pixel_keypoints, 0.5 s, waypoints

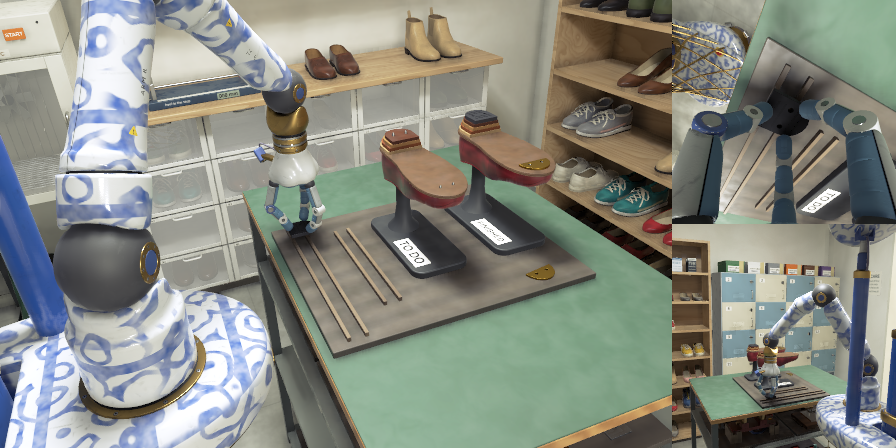R -69 -6 1043, 7 86 51, 95 -21 23, 34, tips 0 -21 147, 22 13 146, -24 14 146. Base. Camera 566, -7 -86 -50

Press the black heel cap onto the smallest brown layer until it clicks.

R483317458482417453495406468t500509496i489493495m510494496 B500500500
